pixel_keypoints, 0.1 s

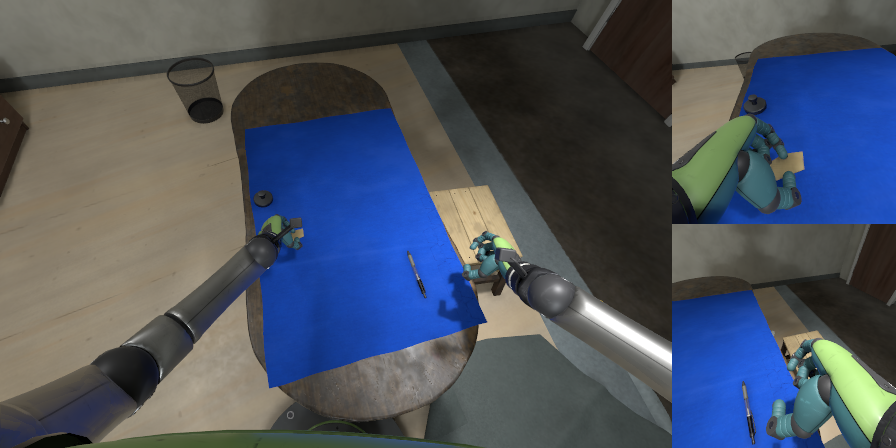R 298 78 772, -52 23 83, 44 -75 48, 27, tips 17 18 106, 16 76 107, 6 43 74, -10 41 66, -21 39 59. L -115 30 942, 46 26 85, 47 74 -48, 13, tips 18 -23 108, 19 -56 110, 6 -44 63, -10 -43 56, -22 -42 51. Head 3 58. Camera 857, 0 -53 -85

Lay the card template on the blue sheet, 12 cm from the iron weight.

R678536500626564498631535502t500500500i499500500m500501499r500500500l501500500 L416495514445512520442505513t499497497i501509494m500500500r500500500l501500500
